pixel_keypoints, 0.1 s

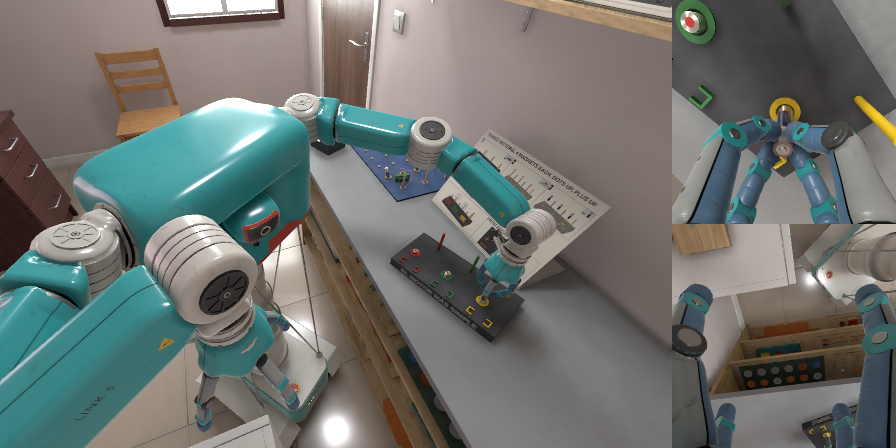R -114 189 408, -2 72 70, 53 -58 61, 126, tips 0 -73 123, 72 0 123, 0 72 123, -72 0 123. L 386 163 783, -4 72 70, 71 -47 52, 10, tips 0 11 123, 12 0 123, 0 -12 123, -11 0 123. Base. Camera 745, 2 -72 -70

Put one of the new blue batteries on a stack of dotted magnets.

R392646500368794500447648500i500500500 L672550500655589503648601498t500502500i502500500m500498500r498500500 B500500500
